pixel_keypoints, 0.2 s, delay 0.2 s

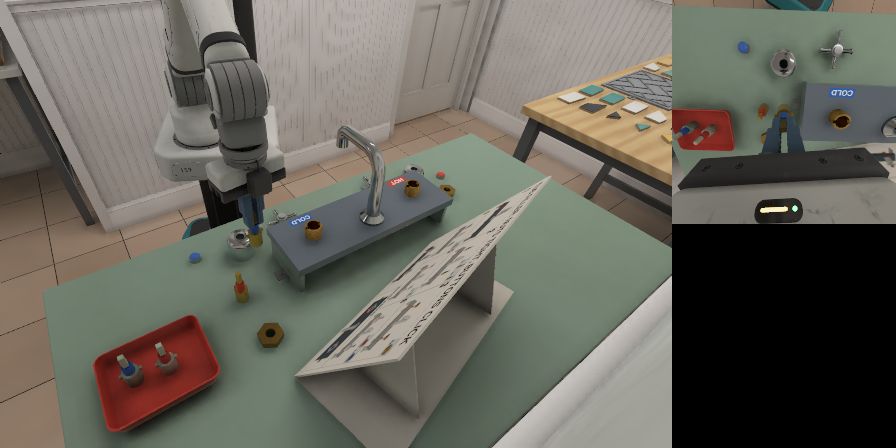R -142 -11 642, -5 73 68, 75 -42 51, 8. Camera 1414, 5 -73 -68

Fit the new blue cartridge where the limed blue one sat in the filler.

R464367527460461527471455521
